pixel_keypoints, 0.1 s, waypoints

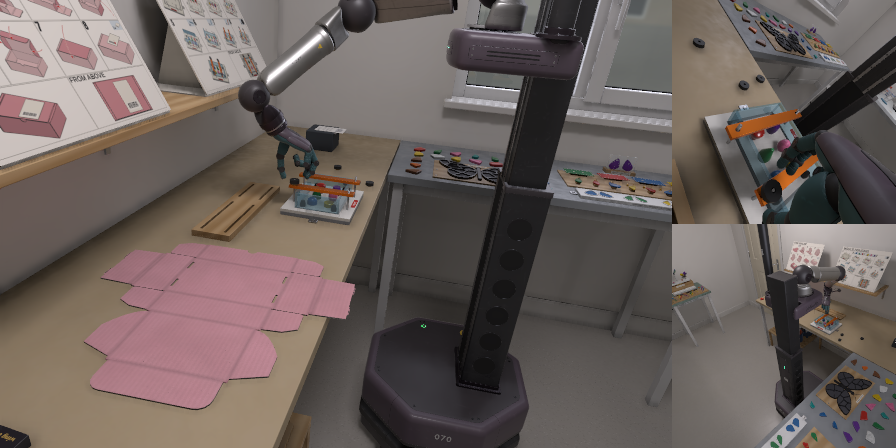R -111 -136 1267, -7 90 42, 94 -7 33, 48, tips 15 16 125, 24 78 125, 6 78 125, -10 40 66, -21 39 59. Base. Camera 1294, 7 -91 -42

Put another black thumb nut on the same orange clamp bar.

R465347503450415498475412508t501500500i500501500m500500500r500501499l500499499 B500499500
